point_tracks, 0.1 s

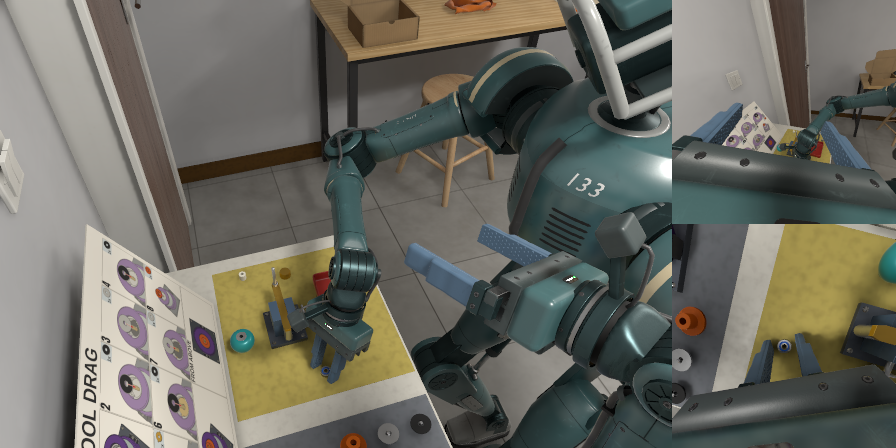R -18 248 933, -21 85 49, -71 -48 52, 31. L 117 22 521, -66 -42 62, 72 -14 67, 110. Base. Camera 841, -2 -72 -69
0: (339.6, 313.5, 0.875)
1: (335.0, 376.2, 0.920)
2: (314.1, 357.9, 0.947)
10: (573.9, 311.4, 0.447)
11: (492.9, 235.5, 0.565)
12: (414.9, 259.0, 0.478)
base: (0.000, 0.000, 0.000)

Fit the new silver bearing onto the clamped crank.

0: (339.6, 313.1, 0.876)
1: (331.4, 373.0, 0.925)
2: (317.5, 360.8, 0.942)
